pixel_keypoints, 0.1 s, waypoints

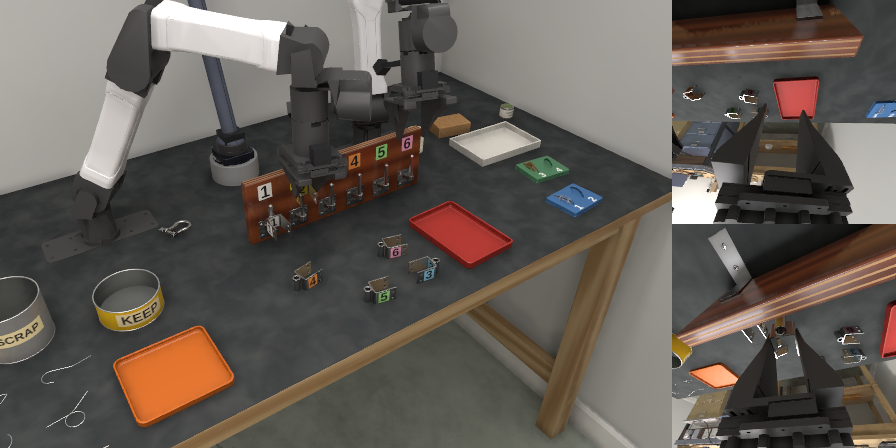R -55 -59 998, 1 86 51, 92 -21 33, 29. L 136 -165 1056, 9 94 32, 96 -17 23, 44. Camera 645, -1 -81 -59

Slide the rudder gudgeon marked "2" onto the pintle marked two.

R462347503456451504478443500 L570261500590359500557366500
